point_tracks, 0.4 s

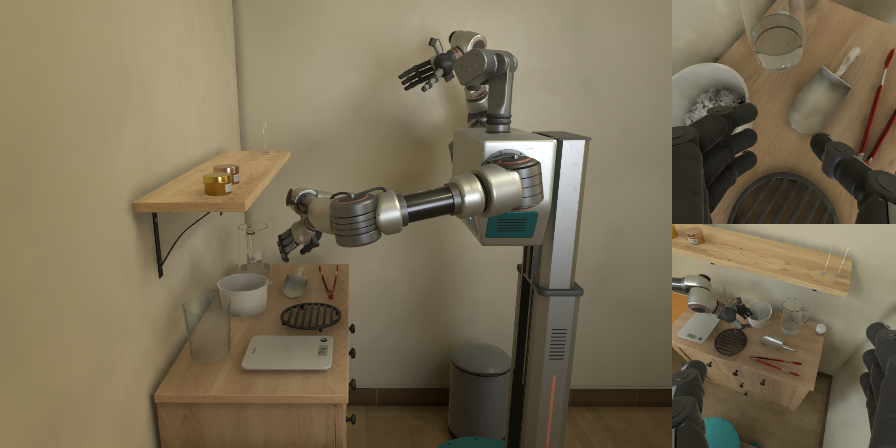R 262 -460 1758, -81 58 -5, -32 -37 87, 126, tips 0 -75 145, 23 74 147, 0 74 147, -23 74 147. L -127 83 1626, -40 57 72, 86 -3 51, 44, tips 0 31 145, 23 -30 147, 0 -30 147, -23 -30 147. Base. Camera 677, -1 -97 -26
0: (443.7, 62.8, 1.764)
1: (424.7, 86.5, 1.694)
2: (404.8, 80.4, 1.822)
3: (0.000, -0.075, 0.145)
4: (0.023, 0.074, 0.147)
5: (0.000, 0.074, 0.147)
6: (-0.023, 0.074, 0.147)
10: (308.0, 228.0, 1.540)
11: (302.8, 249.6, 1.642)
12: (284.0, 250.7, 1.610)
13: (0.000, 0.031, 0.145)
14: (0.023, -0.030, 0.147)
15: (0.000, -0.030, 0.147)
16: (-0.023, -0.030, 0.147)
base: (0.000, 0.000, 0.000)

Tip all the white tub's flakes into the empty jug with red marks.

10: (286.4, 237.7, 1.590)
11: (278.7, 259.9, 1.686)
12: (261.2, 261.6, 1.645)
13: (0.000, 0.032, 0.145)
